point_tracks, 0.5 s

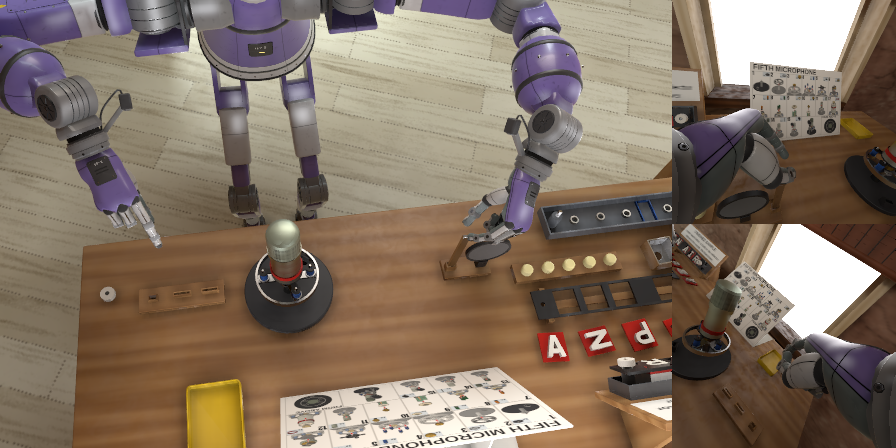R -336 -5 1014, 7 62 78, 48 66 -57, 0, tips 33 78 95, 29 109 121, 5 40 64, -10 38 59. L 246 10 1074, -68 42 60, -15 -88 45, 6, tips 16 -30 124, 16 -60 125, 6 -44 74, -10 -40 65. Base. Camera 1147, 3 -46 -89
0: (111.4, 171.7, 0.920)
1: (135.6, 216.2, 1.020)
2: (139.1, 224.0, 1.008)
3: (0.033, 0.078, 0.095)
4: (0.029, 0.109, 0.121)
5: (0.005, 0.040, 0.064)
6: (-0.010, 0.038, 0.059)
10: (529.5, 198.5, 1.002)
11: (469.4, 221.9, 1.080)
12: (473.1, 234.9, 1.068)
13: (0.016, -0.030, 0.124)
14: (0.016, -0.060, 0.125)
15: (0.006, -0.044, 0.074)
16: (-0.010, -0.040, 0.065)
base: (0.000, 0.000, 0.000)

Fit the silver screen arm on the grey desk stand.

0: (111.4, 171.6, 0.920)
1: (135.7, 216.2, 1.020)
2: (139.1, 224.0, 1.008)
4: (0.029, 0.110, 0.121)
6: (-0.010, 0.037, 0.060)
10: (525.4, 204.2, 1.019)
11: (466.4, 226.0, 1.098)
12: (470.4, 240.4, 1.085)
13: (0.015, -0.029, 0.125)
14: (0.015, -0.064, 0.126)
16: (-0.010, -0.040, 0.066)
